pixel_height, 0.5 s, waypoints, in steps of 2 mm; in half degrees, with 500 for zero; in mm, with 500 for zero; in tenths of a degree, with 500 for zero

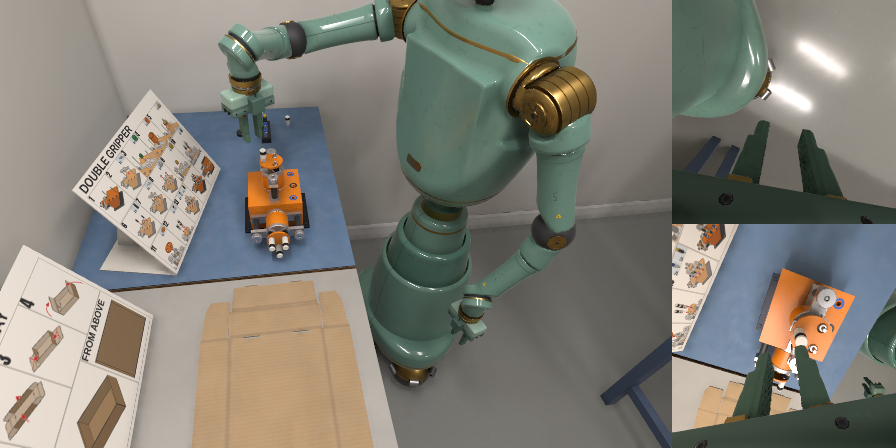R -181 573 857, 0 100 1, 75 0 66, 22. L 420 1155 660, 0 100 0, 44 0 -90, 30. Base. Camera 1638, 2 71 70, 100 -3 0

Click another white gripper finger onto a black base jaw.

R251134532500500500500 L457335241500500500500 B557412601
